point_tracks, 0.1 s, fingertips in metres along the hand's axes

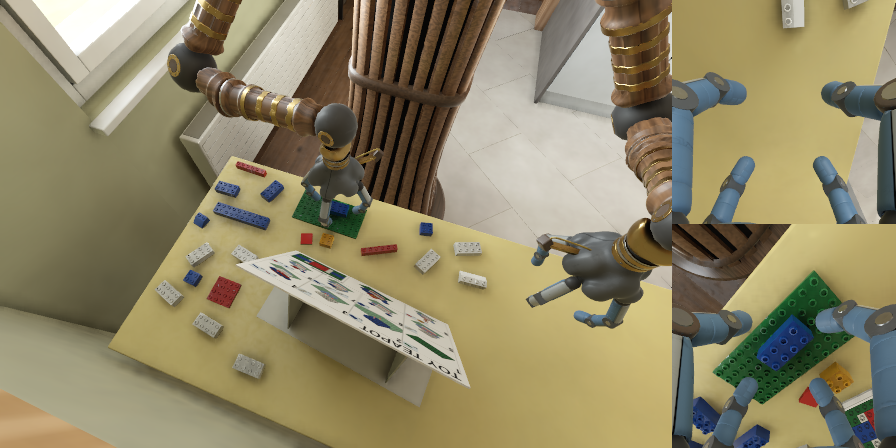R 1 -58 860, 0 46 89, -36 83 -43, 93, tips 0 -56 179, 56 -1 179, -1 56 179, -56 -1 179. L 464 130 660, 1 45 89, -42 -81 41, 106, tips 0 63 179, 63 0 179, 0 -63 179, -63 0 179. Base. Camera 1493, 0 -46 -89
0: (335.2, 175.2, 0.753)
1: (342.6, 185.3, 0.884)
2: (327.5, 218.7, 0.836)
3 thumb: (0.000, -0.056, 0.179)
4 index: (0.056, -0.001, 0.179)
5 middle: (-0.001, 0.056, 0.179)
6 ring: (-0.056, -0.001, 0.179)
10: (601.4, 266.5, 0.553)
11: (538.1, 259.8, 0.686)
12: (581.3, 313.7, 0.634)
13 thumb: (0.000, 0.063, 0.179)
14 index: (0.063, 0.000, 0.179)
15 middle: (0.000, -0.063, 0.179)
16 ring: (-0.063, 0.000, 0.179)
base: (0.000, 0.000, 0.000)

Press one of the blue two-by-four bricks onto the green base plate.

0: (335.6, 175.7, 0.753)
1: (342.9, 185.8, 0.883)
2: (327.9, 219.2, 0.835)
4 index: (0.056, 0.000, 0.179)
5 middle: (0.000, 0.056, 0.179)
6 ring: (-0.056, 0.000, 0.179)
10: (601.2, 266.4, 0.553)
11: (537.9, 259.7, 0.687)
12: (581.2, 313.7, 0.634)
